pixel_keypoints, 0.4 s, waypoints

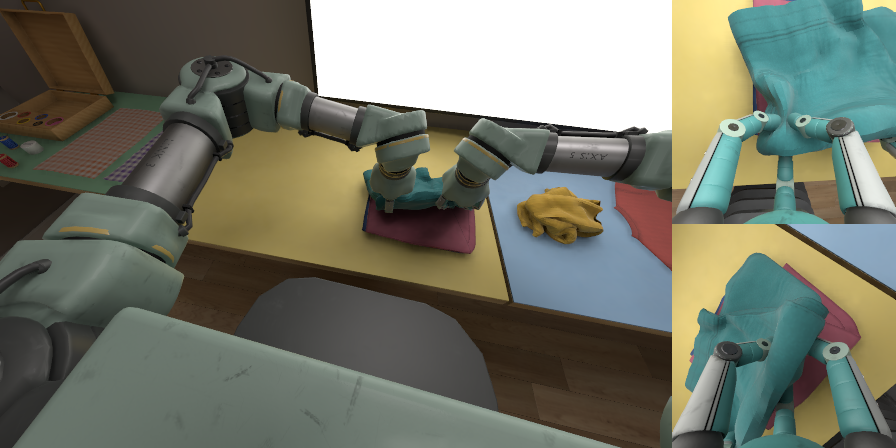R 295 -58 575, 26 24 94, -10 97 -22, 7, tips 0 -13 144, 10 6 143, -7 6 143. L 134 -70 578, 15 26 95, 92 -38 -4, 8, tips 0 12 143, 9 -6 143, -13 -5 143. Base. Camera 542, 0 -58 -81

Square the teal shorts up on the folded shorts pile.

R631444492617462496616481493t500522486i474485479m523484480 L556434498558461498545469498t500480488i476515480m527513480 B500500500
